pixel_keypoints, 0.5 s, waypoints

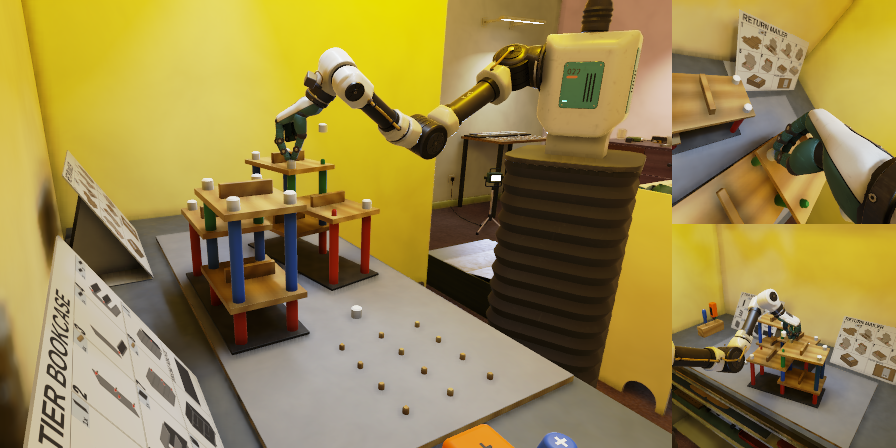R -106 -165 1070, -3 96 29, -93 -14 34, 0, tips 15 40 124, 24 53 125, 7 56 125, -10 40 63, -21 39 57. Base. Camera 450, 1 -96 -30

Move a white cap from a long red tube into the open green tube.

R452317497463397494445395503t500484500i500515501m500511500r500500502l500500502 B500500500
